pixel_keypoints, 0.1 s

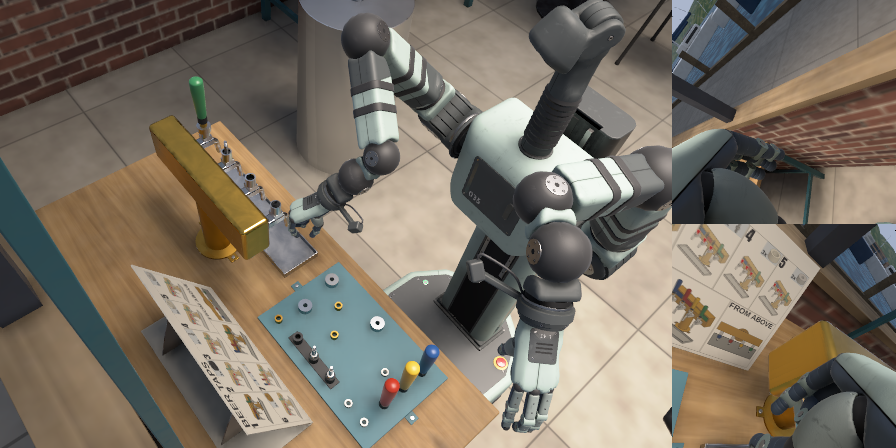R -68 21 1195, -7 57 82, -100 1 -9, 11, tips 13 23 105, 13 56 106, 5 36 62, -8 34 55. L 224 212 722, -7 58 81, 8 -81 59, 81, tips 13 10 103, 18 -89 104, 3 -89 105, -11 -90 102. Base. Camera 1237, 7 -58 -81

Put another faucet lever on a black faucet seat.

R472501498479548499463548498t500500500i500500500m500500500r500500500 L703686500 B500500500
